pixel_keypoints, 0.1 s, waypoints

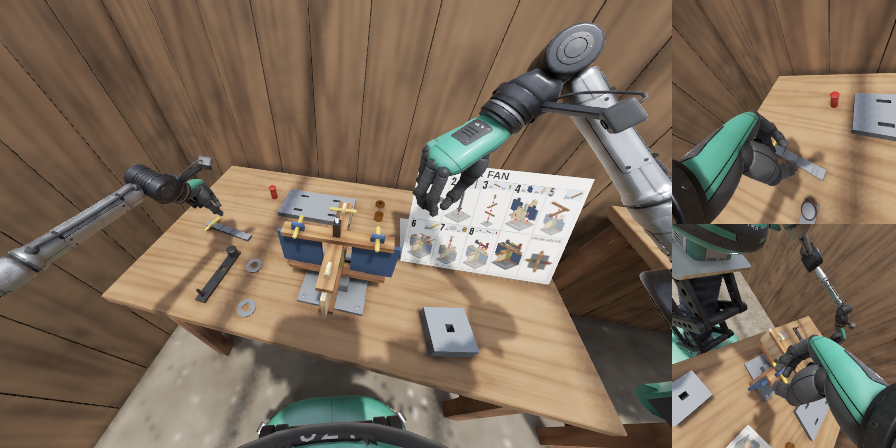R 176 -33 383, 0 69 73, -96 20 -20, 11, tips 15 34 124, 24 60 125, 7 60 125, -10 40 66, -21 39 60. L -346 -48 657, 26 55 79, 46 65 -61, 13, tips 15 -27 125, 16 -66 126, 6 -43 74, -10 -41 66, -21 -39 60. Base. Head -3 41. Camera 591, 1 -69 -73

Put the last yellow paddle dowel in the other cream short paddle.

R631368501611468501592473498t500499500m500502500r500500500l500500500 L344445531380486535374475536t500500500i500500500m500500500r500500500l500500500 B500500500
